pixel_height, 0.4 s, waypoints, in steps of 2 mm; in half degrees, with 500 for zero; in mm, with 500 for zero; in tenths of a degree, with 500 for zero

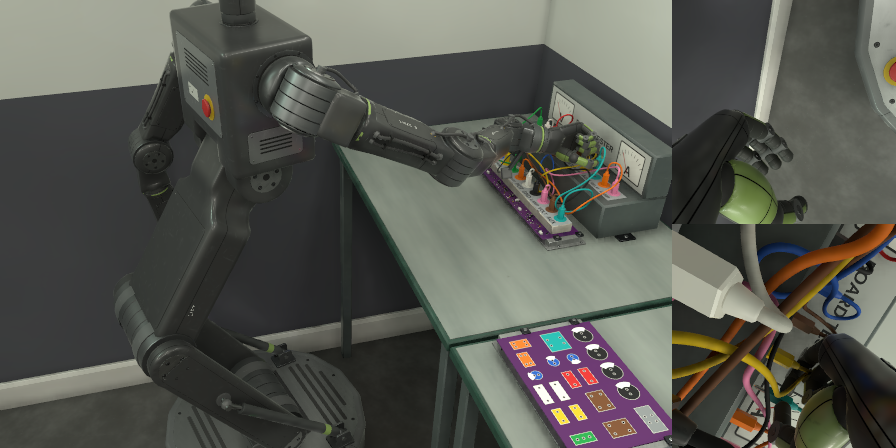R 583 744 1357, 79 21 -58, 59 1 81, 1, tips 17 35 107, 18 57 109, 7 45 62, -10 43 55, -22 42 50. L -485 1230 1415, -44 65 -62, -6 -71 -71, 36, tips 15 -21 124, 21 -72 126, 4 -73 125, -12 -73 122, -27 -75 109. Base. Camera 1668, 0 55 83, 100 1 0

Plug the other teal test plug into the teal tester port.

R600163459498500501499t502516492i503484489m500500500r500500500l500500500 L158313219500500500501t500500500i500500500m500499500r500500500l500499500 B500500500
